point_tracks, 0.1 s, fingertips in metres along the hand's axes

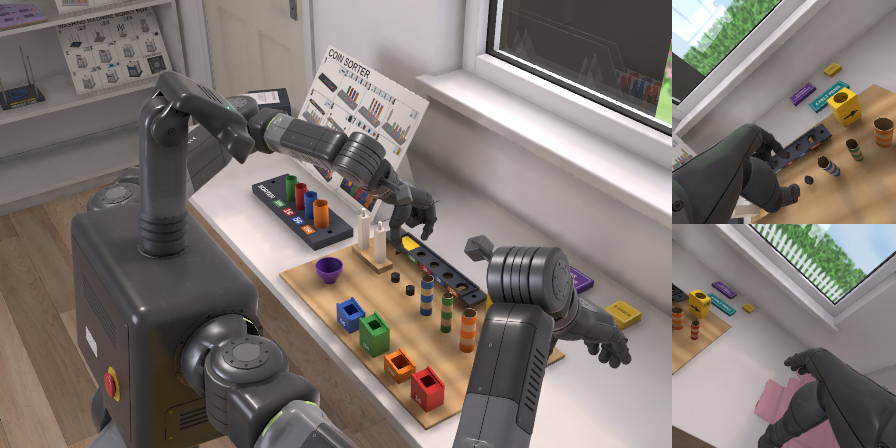R 291 182 1004, 3 84 55, 85 -31 43, 96, tips 15 -12 123, 21 106 124, 4 106 125, -13 107 122, -28 104 102. L 141 28 1462, 3 83 55, -85 31 -43, 26, tips 15 -18 124, 15 -75 126, 6 -43 74, -10 -40 66, -22 -39 59. Base. Camera 985, -3 -83 -55
0: (577.6, 291.5, 0.938)
1: (530.3, 384.1, 0.979)
2: (596.6, 348.8, 1.029)
3 thumb: (0.015, -0.012, 0.123)
4 index: (0.021, 0.106, 0.124)
5 middle: (0.004, 0.106, 0.125)
6 ring: (-0.013, 0.107, 0.122)
7 little: (-0.028, 0.104, 0.102)
10: (412.9, 182.0, 1.396)
11: (401.3, 242.0, 1.452)
12: (421.2, 234.0, 1.472)
13 thumb: (0.015, -0.018, 0.124)
14 index: (0.015, -0.075, 0.126)
15 middle: (0.006, -0.043, 0.074)
16 ring: (-0.010, -0.040, 0.066)
17 little: (-0.022, -0.039, 0.059)
base: (0.000, 0.000, 0.000)

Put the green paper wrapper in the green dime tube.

0: (577.4, 291.4, 0.938)
1: (530.2, 384.0, 0.979)
2: (596.4, 348.6, 1.029)
10: (434.0, 198.1, 1.360)
11: (421.2, 259.1, 1.416)
12: (441.5, 250.7, 1.436)
16 ring: (-0.010, -0.040, 0.065)
17 little: (-0.021, -0.039, 0.059)
